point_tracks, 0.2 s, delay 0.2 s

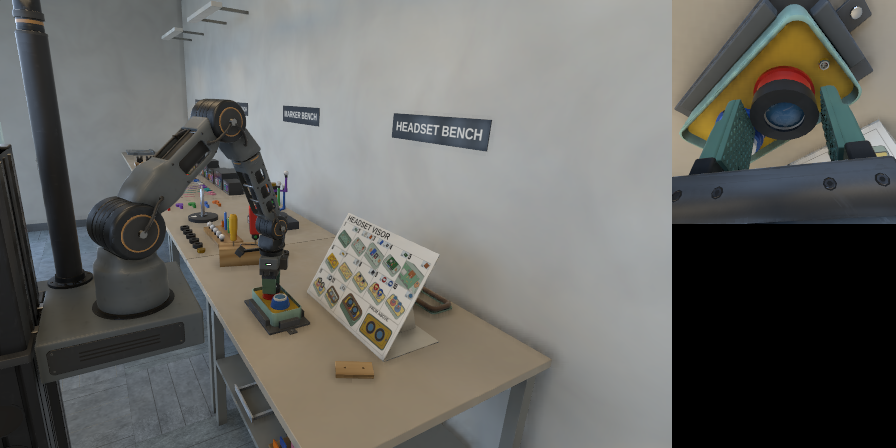R -195 183 1192, -6 96 29, 3 -29 96, 58. Base. Camera 610, 5 -96 -29
0: (270.7, 246.4, 1.157)
1: (267.9, 289.4, 1.155)
2: (272.8, 278.2, 1.229)
base: (0.000, 0.000, 0.000)

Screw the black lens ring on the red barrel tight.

0: (270.8, 246.2, 1.157)
1: (276.1, 287.7, 1.167)
2: (265.2, 279.4, 1.217)
